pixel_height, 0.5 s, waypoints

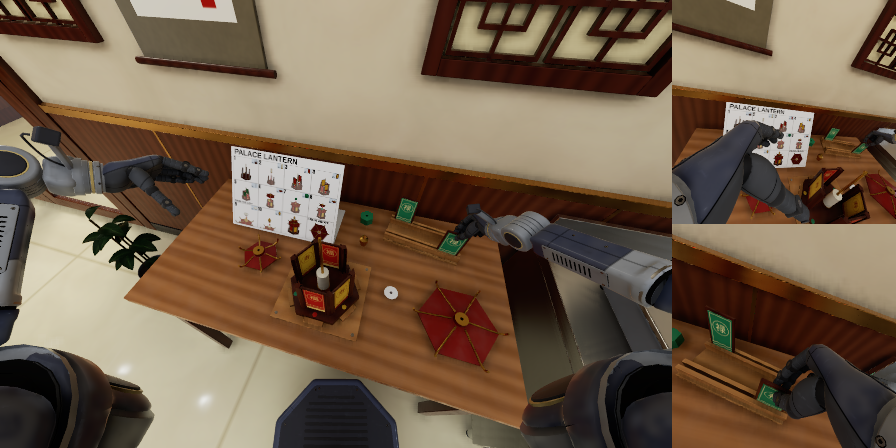R 389 596 449, -28 95 13, 42 0 91, 3, tips 15 36 124, 23 54 126, 7 54 126, -10 40 66, -22 39 59. L -319 349 382, 78 62 -11, -15 0 -99, 96, tips 15 12 123, 21 -106 124, 4 -106 125, -13 -107 122, -28 -104 102. Base. Camera 739, 0 77 64, 100 0 0

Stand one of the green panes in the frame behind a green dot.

R459232152500500500497t502512496i499496498m499494497r500500496l501500497 L188190389500500500500 B500500500
